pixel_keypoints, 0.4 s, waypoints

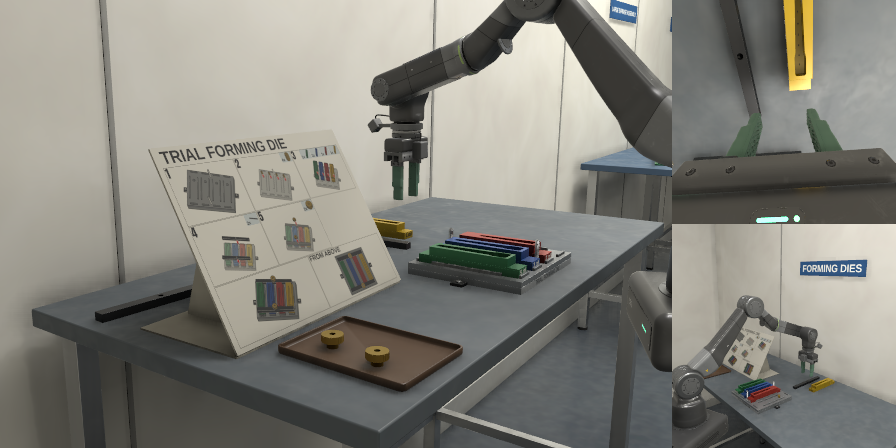R 154 -69 1524, 1 98 20, 59 -17 79, 53. Base. Camera 358, 0 -98 -21

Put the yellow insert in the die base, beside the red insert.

R536379556527460557544453555
